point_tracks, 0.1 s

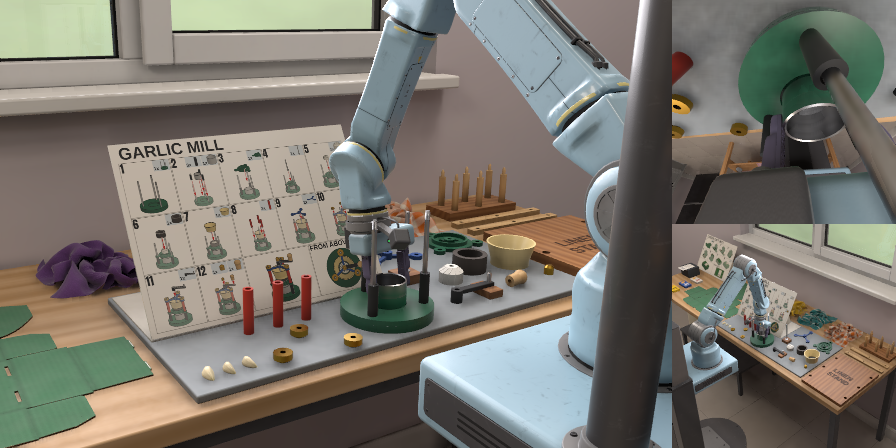R 60 96 1161, 10 98 15, 78 -17 61, 58. Base. Camera 1252, 1 -96 -29
0: (366.1, 208.9, 1.143)
1: (354.4, 290.6, 1.137)
2: (391.8, 279.5, 1.184)
base: (0.000, 0.000, 0.000)

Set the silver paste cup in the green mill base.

0: (366.0, 212.7, 1.144)
1: (355.7, 293.9, 1.140)
2: (390.4, 283.4, 1.184)
